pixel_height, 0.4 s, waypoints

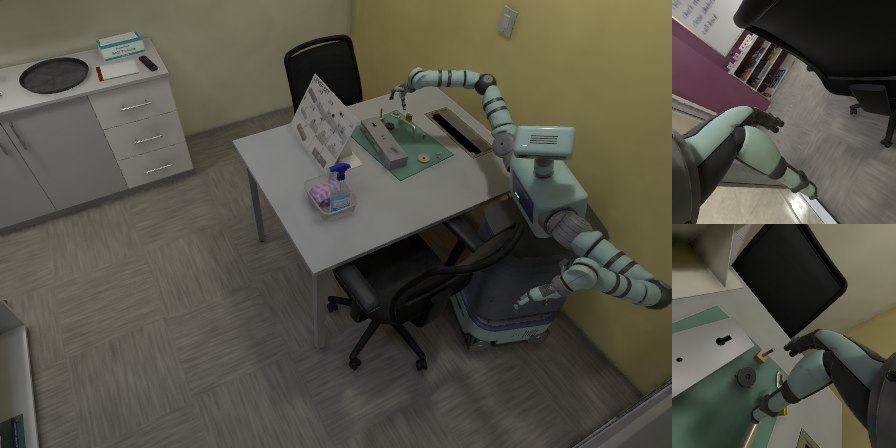R 320 1251 1863, 1 100 0, -56 0 83, 81, tips 13 -10 103, 18 89 104, 3 90 105. L 647 1254 762, 1 100 0, 99 -1 16, 81, tips 13 10 103, 18 -89 104, 3 -89 105. Base. Camera 1440, 2 75 66, 100 -2 0

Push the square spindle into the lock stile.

R397104179500500501500t500500500i500500500m500500500 L529306175499500501500 B500500500
